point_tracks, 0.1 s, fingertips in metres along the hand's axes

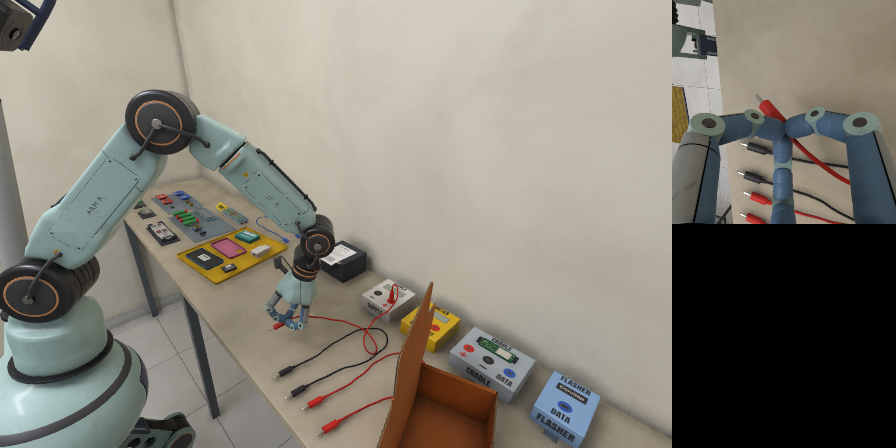R -122 239 797, -33 85 41, 92 19 35, 3, tips 0 -8 130, 9 4 131, -9 4 132. Base. Camera 629, 1 -90 -43
0: (298.8, 282.8, 0.748)
1: (280.2, 320.6, 0.794)
2: (289.2, 321.4, 0.801)
3 thumb: (0.000, -0.008, 0.130)
4 index: (0.009, 0.004, 0.131)
5 middle: (-0.009, 0.004, 0.132)
base: (0.000, 0.000, 0.000)

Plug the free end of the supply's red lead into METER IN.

0: (292.5, 277.4, 0.720)
1: (280.7, 315.5, 0.777)
2: (289.0, 315.0, 0.784)
3 thumb: (0.000, -0.007, 0.130)
4 index: (0.004, 0.003, 0.129)
5 middle: (-0.005, 0.003, 0.129)
